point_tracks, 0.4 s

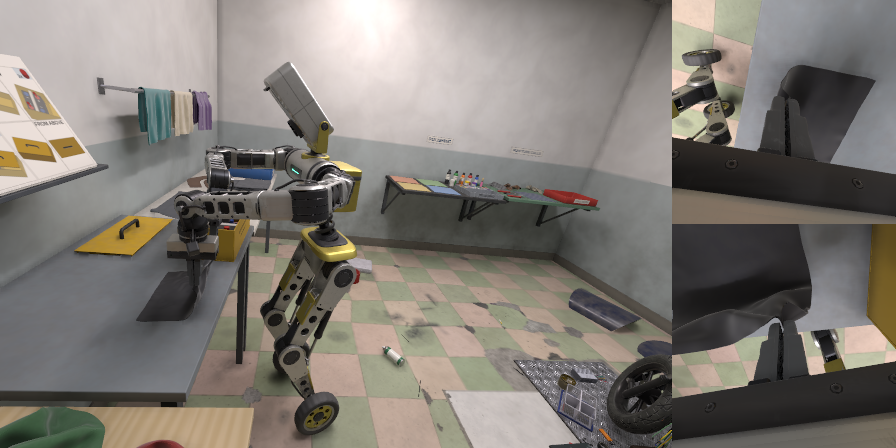R -396 61 986, -18 96 22, -15 -25 96, 2. L -369 147 803, -13 93 35, -98 -6 -20, 2. Base. Camera 1400, 13 -93 -35
0: (215.3, 205.7, 0.959)
1: (211.1, 243.0, 0.976)
2: (212.7, 240.9, 0.997)
10: (192.6, 237.2, 0.761)
11: (189.6, 278.9, 0.801)
12: (198.5, 279.1, 0.805)
base: (0.000, 0.000, 0.000)

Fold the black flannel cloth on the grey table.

0: (210.0, 207.7, 0.958)
1: (205.8, 245.3, 0.972)
2: (207.7, 242.8, 0.997)
10: (185.7, 239.8, 0.759)
11: (183.5, 281.5, 0.799)
12: (192.9, 281.6, 0.804)
